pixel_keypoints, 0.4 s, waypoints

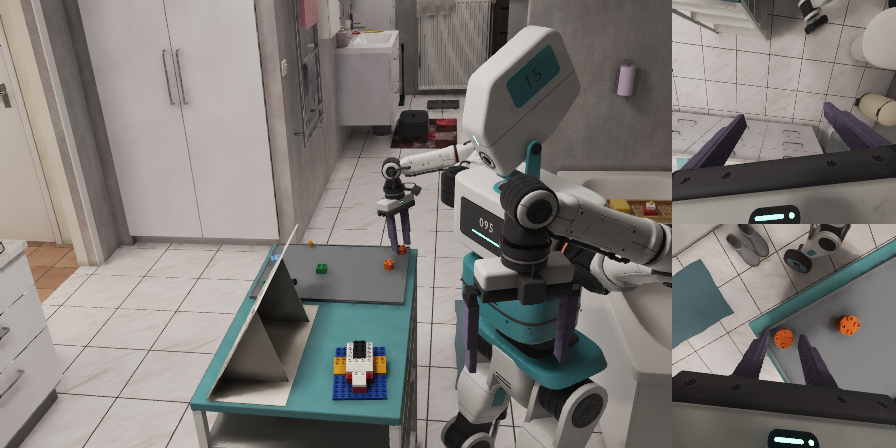R 213 66 2072, 15 93 35, -73 34 -60, 48. L 273 202 961, 6 90 44, 99 -10 7, 128. Base. Camera 1016, -6 -90 -44

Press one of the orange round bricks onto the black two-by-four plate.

R559483502566531496561535509 L683596500 B500500500
